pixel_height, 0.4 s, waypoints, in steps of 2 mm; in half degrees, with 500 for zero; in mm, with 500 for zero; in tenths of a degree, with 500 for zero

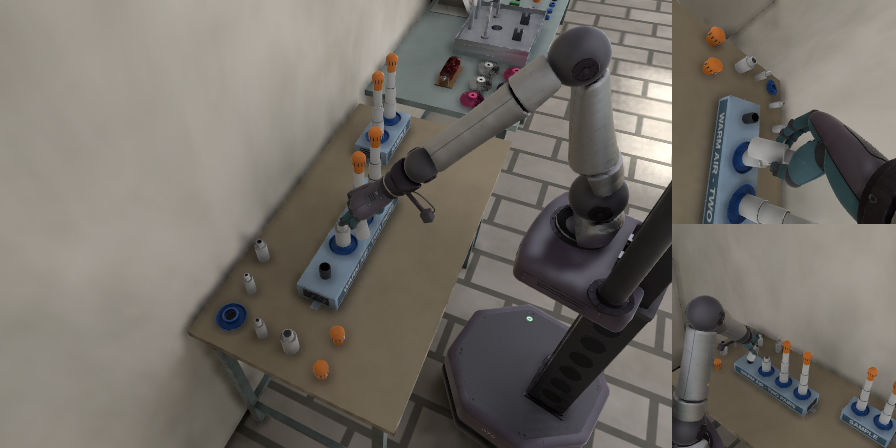R 8 901 768, -21 89 39, -88 0 -47, 27, tips 16 24 124, 24 66 126, 6 67 125, -10 43 56, -22 42 51. Base. Camera 1884, -4 77 64, 100 6 0

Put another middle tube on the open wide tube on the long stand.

R346205499529452525485t503532489i498483494m499485494r500500500l501500500
